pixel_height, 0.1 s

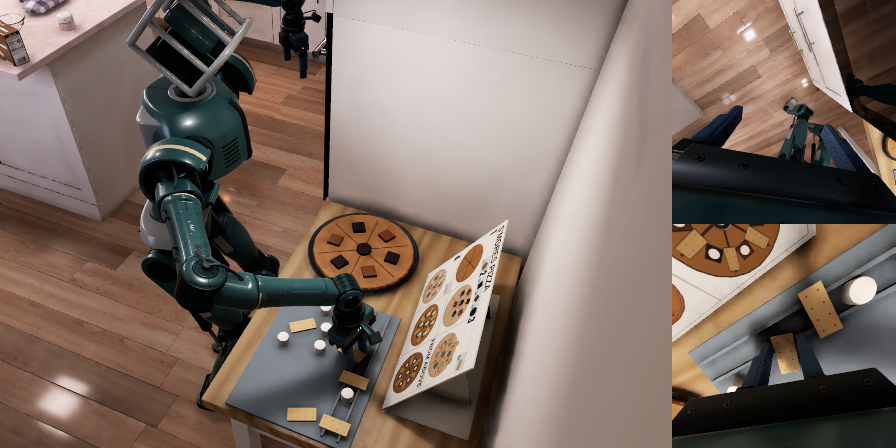R 81 1144 744, 16 99 -6, -64 5 -77, 34. L -101 912 1639, 1 100 0, 45 0 -89, 110. Base. Camera 1176, 2 70 71, 100 -3 0

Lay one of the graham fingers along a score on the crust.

R355352030500500500499 L294064264 B500500500
